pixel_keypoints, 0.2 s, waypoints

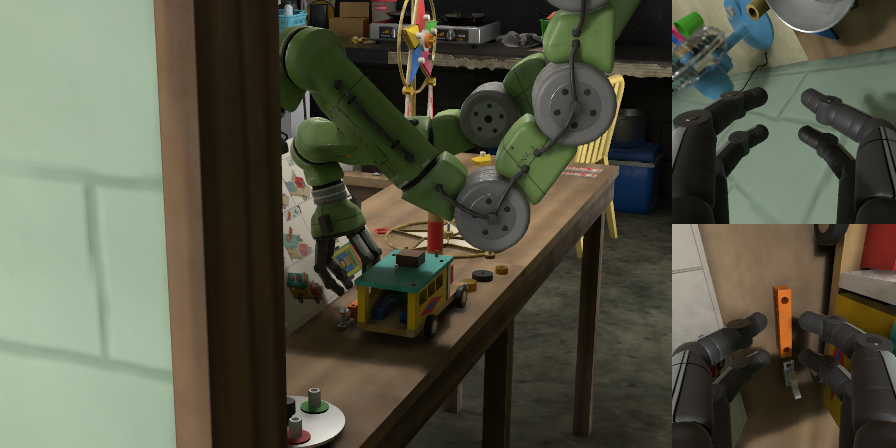R 32 103 1930, 26 95 14, 87 -17 -47, 25, tips 19 -21 146, 18 20 147, -18 21 146, -18 -21 147. L -210 -48 1485, -70 66 28, 40 68 -61, 27, tips 18 21 146, 18 -22 147, -18 -22 147, -18 21 147. Base. Camera 677, -1 -96 -27

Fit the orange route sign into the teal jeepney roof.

R500495500506595501530588500t500500500i500501500m500499500r500500500 L404357500350465499339427501t500500500i500500500m500501500r500501500 B499501500
